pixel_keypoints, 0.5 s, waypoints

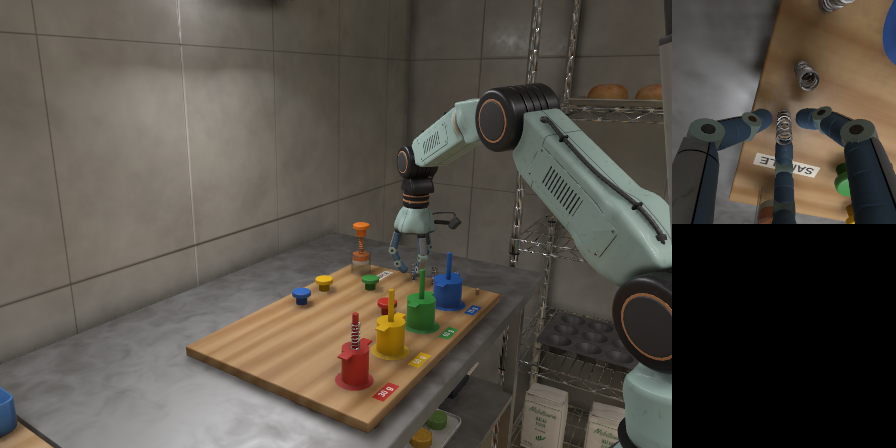R 182 103 1243, 0 97 25, -72 18 -67, 26, tips 0 -21 147, 19 11 147, -18 11 147. Base. Camera 477, 0 -97 -26

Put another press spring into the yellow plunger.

R578495501581565500571571503t500505500i495497500m505497500 B500500500
